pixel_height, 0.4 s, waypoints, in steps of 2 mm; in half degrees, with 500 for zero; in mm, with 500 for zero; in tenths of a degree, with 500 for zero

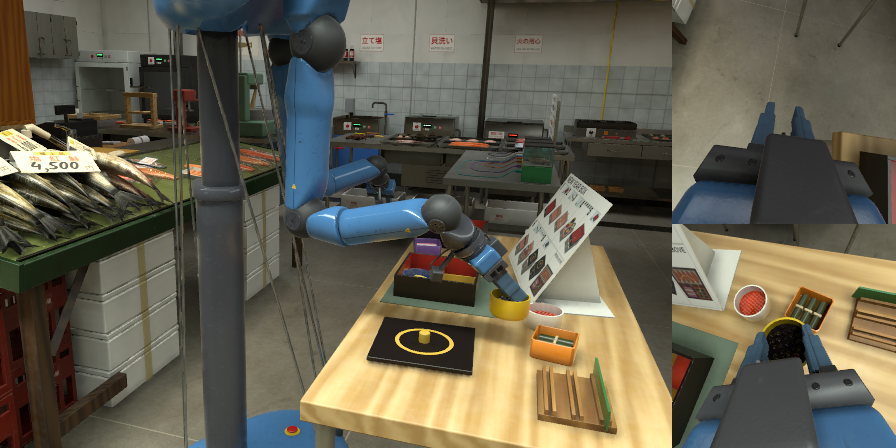R 360 410 1077, 69 71 10, 14 0 -99, 50. L 187 445 2030, 22 69 69, 95 0 -30, 27. Base. Camera 1345, 1 25 97, 100 -2 0

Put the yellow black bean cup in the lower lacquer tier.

R498269472501481500502 L384202450 B500500500
